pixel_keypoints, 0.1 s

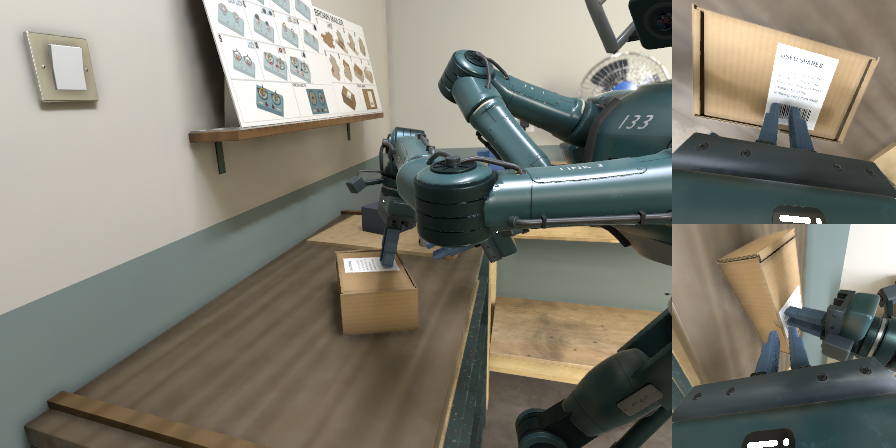R 179 43 768, -81 41 41, -53 -81 -23, 14. L 96 63 809, -14 96 24, -4 -25 97, 15. Base. Camera 1165, -7 -96 -26

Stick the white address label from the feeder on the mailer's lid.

R664492500 L562459501
